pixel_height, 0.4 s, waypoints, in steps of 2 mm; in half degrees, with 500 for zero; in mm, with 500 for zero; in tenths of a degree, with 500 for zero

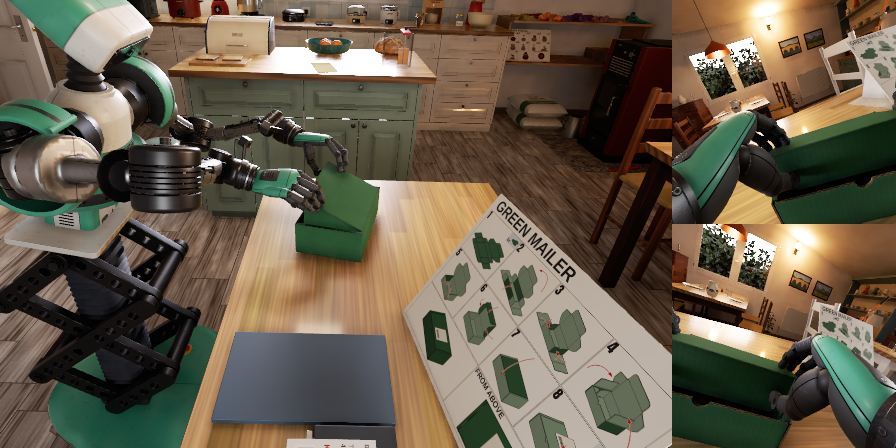R -49 475 862, 60 79 17, 79 -53 -33, 37, tips 15 24 123, 21 73 125, 4 78 124, -12 71 122, -27 73 109. L 0 476 1039, 43 79 -44, -85 52 8, 41, tips 15 -18 125, 21 -72 126, 4 -78 126, -13 -77 122, -28 -70 109. Base. Camera 1400, 1 52 85, 100 -3 0

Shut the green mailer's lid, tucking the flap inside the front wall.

R304206457498488526515t499491501i500506501m500504502r500508500l500508500 L327174455514513522504t500502500i500498500m500497500r500498500l500497500 B500500500
